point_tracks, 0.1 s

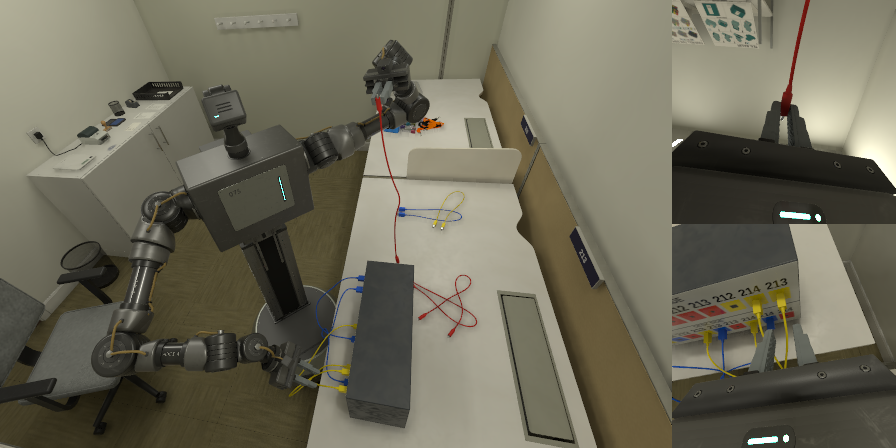R -65 440 900, 77 54 35, -19 71 -68, 26. L 104 -303 759, -30 75 -58, 92 5 -40, 12. Base. Camera 1127, -9 -70 -71
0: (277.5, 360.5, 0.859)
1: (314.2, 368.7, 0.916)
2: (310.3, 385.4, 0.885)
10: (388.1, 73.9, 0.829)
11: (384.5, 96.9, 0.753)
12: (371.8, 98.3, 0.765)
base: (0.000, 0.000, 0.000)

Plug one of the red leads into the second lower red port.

0: (277.5, 360.6, 0.859)
1: (314.1, 368.7, 0.916)
2: (310.3, 385.3, 0.885)
10: (388.8, 80.6, 0.778)
11: (378.8, 108.2, 0.710)
12: (370.4, 108.6, 0.719)
